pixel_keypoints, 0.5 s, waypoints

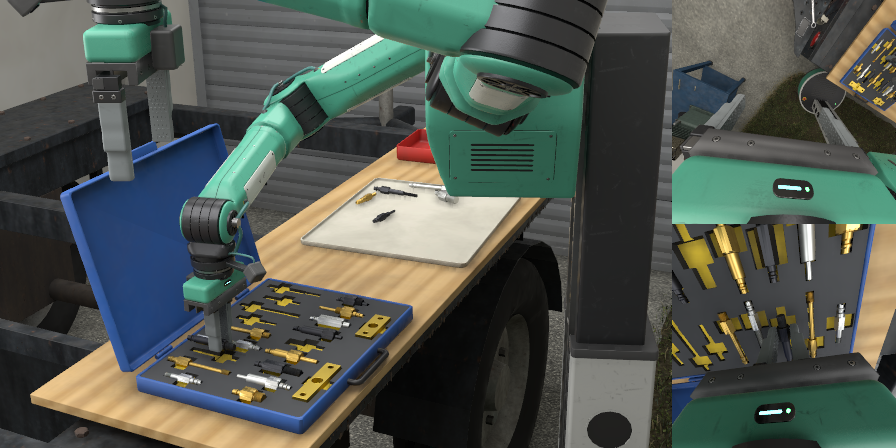R -188 188 1642, 4 93 37, -46 34 -82, 18. L -183 -73 956, 4 93 37, 15 -37 92, 110. Base. Camera 827, -4 -93 -37

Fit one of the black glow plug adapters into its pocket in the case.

R381578501390673497384682506 L293195500328355500284417500 B500500500
